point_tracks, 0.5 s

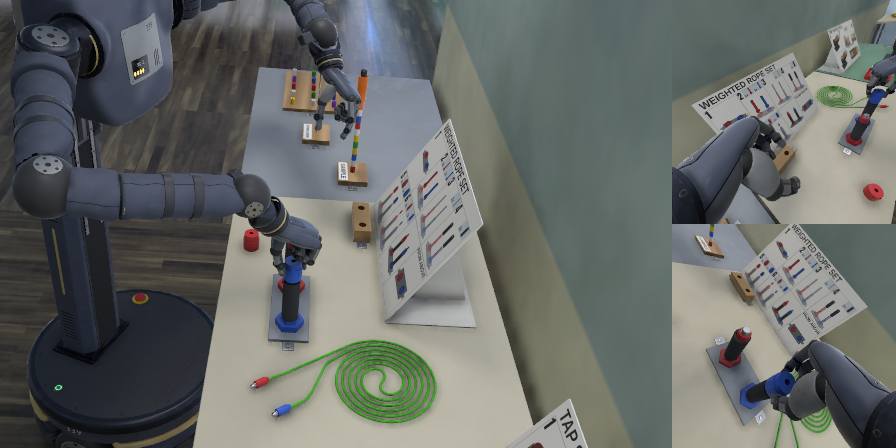R -81 80 1371, -10 81 58, 86 -22 46, 17, tips 14 25 124, 15 68 125, 7 45 62, -10 42 56, -22 41 51. L -10 -215 1642, -31 94 17, -86 -35 37, 32, tips 14 -14 124, 15 -79 126, 6 -43 74, -10 -40 66, -22 -39 60. Base. Camera 1024, 9 -81 -58
0: (296.7, 213.5, 1.301)
1: (283.6, 267.7, 1.362)
2: (300.8, 262.9, 1.379)
3: (0.014, 0.025, 0.124)
4: (0.015, 0.068, 0.125)
5: (0.007, 0.045, 0.062)
6: (-0.010, 0.042, 0.056)
7: (-0.022, 0.041, 0.051)
10: (347.3, 76.6, 1.623)
11: (320.9, 124.6, 1.652)
12: (340.6, 131.5, 1.633)
13: (0.014, -0.014, 0.124)
14: (0.015, -0.079, 0.126)
15: (0.006, -0.043, 0.074)
16: (-0.010, -0.040, 0.066)
17: (-0.022, -0.039, 0.060)
base: (0.000, 0.000, 0.000)

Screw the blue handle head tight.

0: (295.5, 213.6, 1.302)
1: (286.3, 264.6, 1.372)
2: (297.5, 266.5, 1.370)
3: (0.017, 0.038, 0.121)
4: (0.017, 0.052, 0.121)
6: (-0.011, 0.042, 0.056)
7: (-0.021, 0.041, 0.051)
10: (347.3, 76.7, 1.622)
11: (321.0, 124.8, 1.652)
12: (340.6, 131.7, 1.633)
13: (0.015, -0.014, 0.124)
16: (-0.010, -0.041, 0.066)
17: (-0.021, -0.039, 0.060)
